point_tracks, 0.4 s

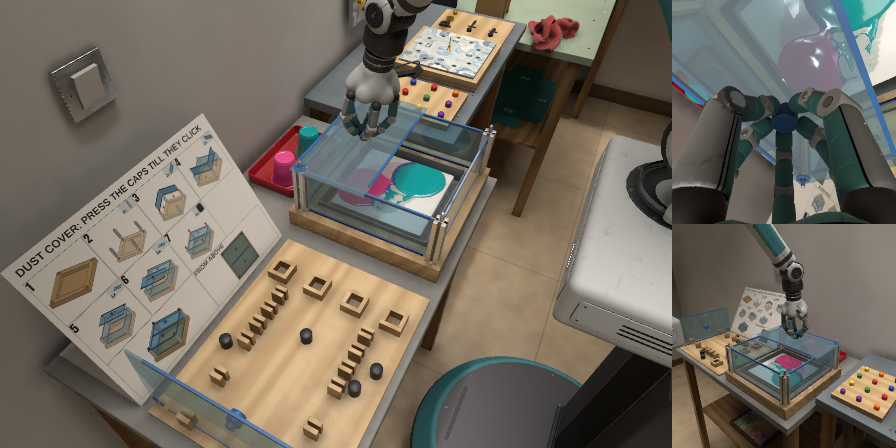R 57 -201 1017, -14 63 76, -46 64 -62, 23, tips 0 -20 146, 21 -7 147, 11 16 148, -11 15 147, -18 -6 147. Base. Camera 777, 0 -68 -73
0: (373.9, 76.8, 0.925)
1: (366.7, 121.2, 1.030)
2: (357.8, 131.9, 1.004)
3: (0.000, -0.020, 0.146)
4: (0.021, -0.007, 0.147)
5: (0.011, 0.016, 0.148)
6: (-0.011, 0.015, 0.147)
7: (-0.018, -0.006, 0.147)
base: (0.000, 0.000, 0.000)

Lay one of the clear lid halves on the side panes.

0: (374.2, 69.6, 0.913)
1: (368.9, 113.5, 1.023)
2: (356.0, 128.5, 0.985)
3: (0.000, -0.030, 0.146)
4: (0.029, -0.009, 0.146)
5: (0.018, 0.026, 0.147)
6: (-0.018, 0.024, 0.146)
7: (-0.028, -0.009, 0.146)
